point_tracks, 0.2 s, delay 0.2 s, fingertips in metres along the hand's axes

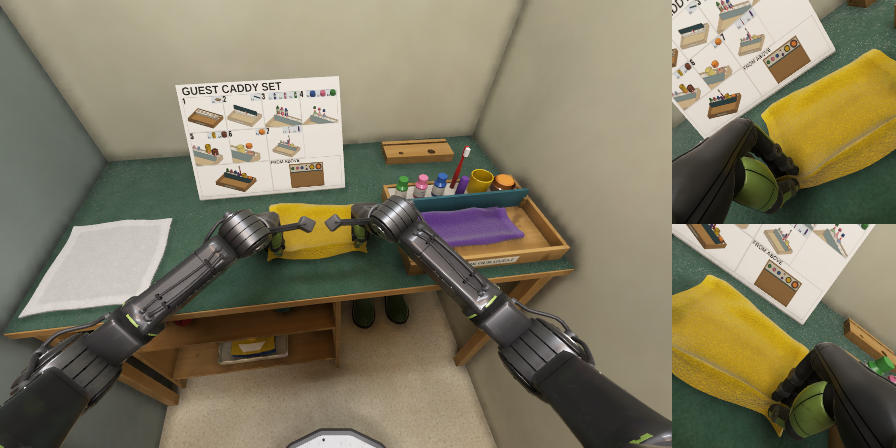R 50 33 732, -10 63 77, -15 -78 61, 2, tips 16 29 124, 19 46 124, 4 46 125, -13 47 122, -28 49 109. L -136 54 713, 8 62 78, 16 77 -62, 1, tips 16 -32 124, 23 -47 125, 5 -49 125, -13 -47 122, -28 -49 109. Base. Head 0 48. Camera 600, 0 -67 -75
0: (364.2, 203.1, 0.639)
1: (356.2, 240.0, 0.726)
2: (354.5, 232.9, 0.739)
3 thumb: (0.016, 0.029, 0.124)
4 index: (0.019, 0.046, 0.124)
5 middle: (0.004, 0.046, 0.125)
6 ring: (-0.013, 0.047, 0.122)
7 little: (-0.028, 0.049, 0.109)
10: (264.2, 213.0, 0.619)
11: (277.6, 249.2, 0.706)
12: (277.3, 242.0, 0.719)
13 thumb: (0.016, -0.032, 0.124)
14 index: (0.023, -0.047, 0.125)
15 middle: (0.005, -0.049, 0.125)
16 ring: (-0.013, -0.047, 0.122)
17 little: (-0.028, -0.049, 0.109)
base: (0.000, 0.000, 0.000)
head: (-0.001, 0.839)

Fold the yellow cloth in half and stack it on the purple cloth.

0: (364.7, 191.4, 0.626)
1: (355.5, 228.9, 0.716)
2: (354.0, 222.2, 0.727)
3 thumb: (0.017, 0.050, 0.117)
4 index: (0.020, 0.037, 0.120)
5 middle: (0.004, 0.042, 0.122)
6 ring: (-0.013, 0.048, 0.122)
7 little: (-0.028, 0.050, 0.109)
10: (261.4, 200.8, 0.607)
11: (275.9, 237.8, 0.696)
12: (275.6, 230.9, 0.708)
13 thumb: (0.017, -0.051, 0.118)
14 index: (0.020, -0.036, 0.120)
15 middle: (0.005, -0.044, 0.122)
